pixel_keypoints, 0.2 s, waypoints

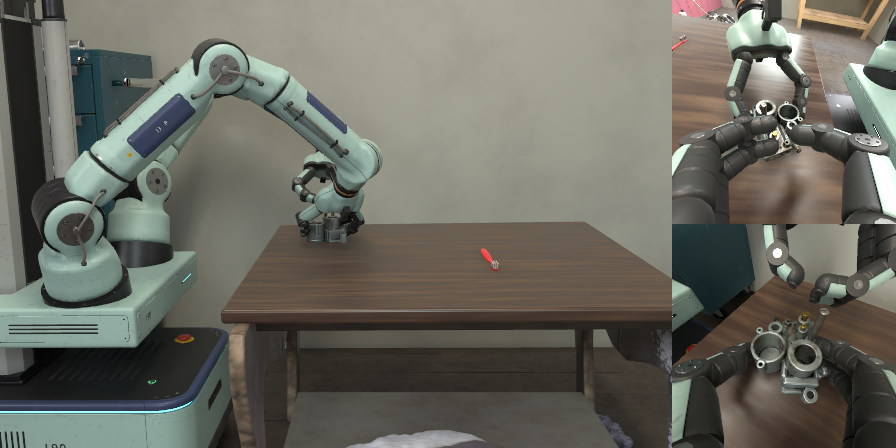R -29 10 1829, -28 51 81, 92 -10 38, 74, tips 0 -48 176, 15 45 178, -15 53 178. L -36 -53 1881, -6 71 -70, -99 -15 -6, 13, tips 0 18 158, 15 -17 160, -15 -17 161. Camera 863, -2 -98 -18

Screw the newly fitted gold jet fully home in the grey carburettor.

R501465500472507502502503499t500525494i500482497m500477498 L486412493478465499488469502t500501500i500501500m500501500
